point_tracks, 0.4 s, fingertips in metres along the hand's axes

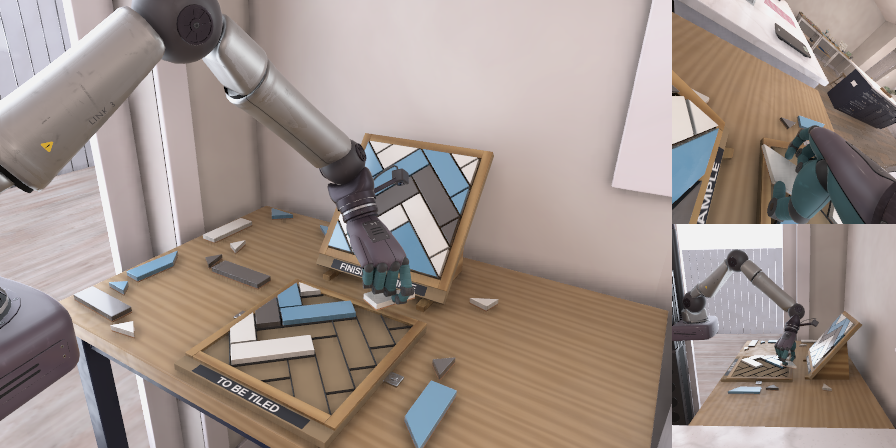R 83 121 850, 1 91 41, 50 35 -79, 21, tips 17 21 107, 17 70 108, 7 45 63, -10 43 56, -22 42 51. Base. Camera 501, 0 -92 -40
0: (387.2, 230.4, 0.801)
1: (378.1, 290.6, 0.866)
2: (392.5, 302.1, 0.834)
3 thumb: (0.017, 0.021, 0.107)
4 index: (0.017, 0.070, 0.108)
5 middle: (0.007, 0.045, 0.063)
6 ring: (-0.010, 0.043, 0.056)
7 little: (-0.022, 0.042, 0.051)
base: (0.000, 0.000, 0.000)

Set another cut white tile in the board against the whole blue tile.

0: (323.0, 223.7, 0.843)
1: (323.4, 283.3, 0.903)
2: (326.5, 290.8, 0.880)
3 thumb: (0.018, 0.027, 0.105)
4 index: (0.018, 0.062, 0.106)
5 middle: (0.007, 0.044, 0.063)
7 little: (-0.021, 0.042, 0.051)
